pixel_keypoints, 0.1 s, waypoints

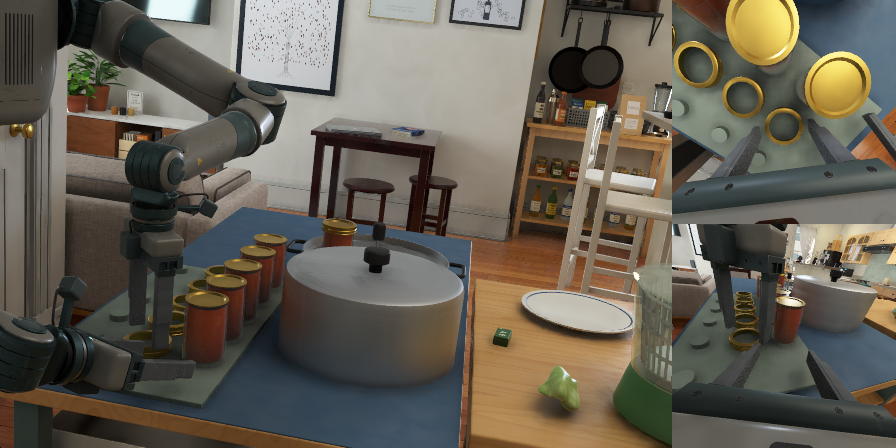R -252 194 1113, 44 17 88, 85 22 -47, 86. L -293 163 1210, -10 96 26, 56 27 -78, 86. Base. Camera 535, 10 -96 -25

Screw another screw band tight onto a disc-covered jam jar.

R268696500298683500353715500 L315562504325690503301651503 B500500500
